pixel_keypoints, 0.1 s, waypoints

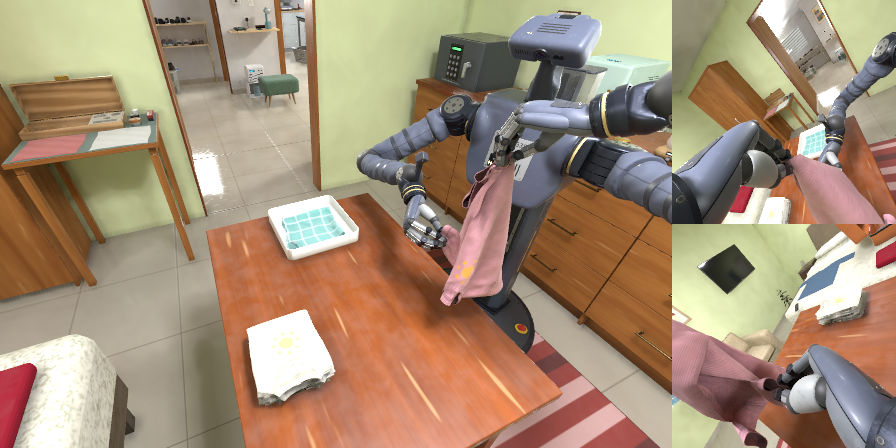R 250 36 771, 64 64 -42, -77 49 -42, 0, tips 15 39 125, 22 50 126, 4 47 126, -12 47 122, -28 49 109. L 299 -117 568, -27 57 78, 64 71 -29, 0, tips 14 -42 124, 22 -52 126, 3 -45 125, -13 -47 122, -27 -49 109. Base. Camera 679, 0 -80 -60

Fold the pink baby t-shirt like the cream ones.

R567474499608517501600526497t504537479i497478489m500490494r500500500l500500500 L726308500674404499665392499t506464480i496523489m503509495 B500500500
